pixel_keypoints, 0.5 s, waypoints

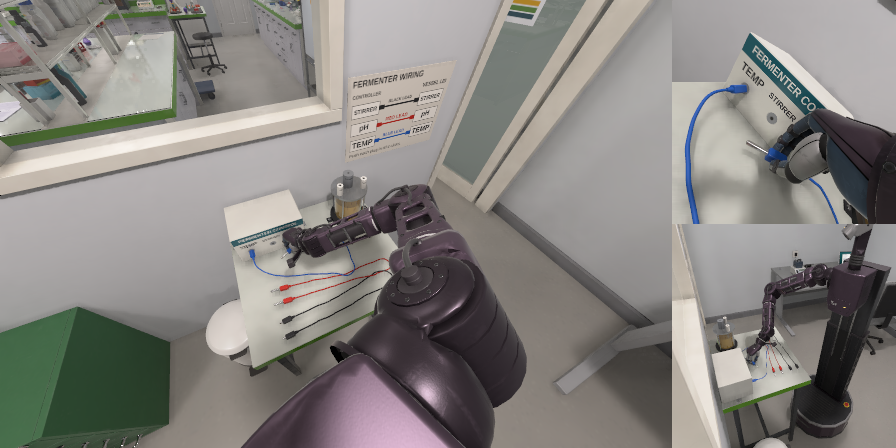R -155 83 768, -18 54 82, -64 -70 31, 9, tips 13 26 104, 19 48 105, 5 49 105, -8 34 48, -18 34 44. Base. Head -48 51. Camera 703, 0 -63 -77

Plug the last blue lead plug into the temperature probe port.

R487505426489523461484517453t501515495i499492497m499494497r499501499l500501499 B500500500 E501500
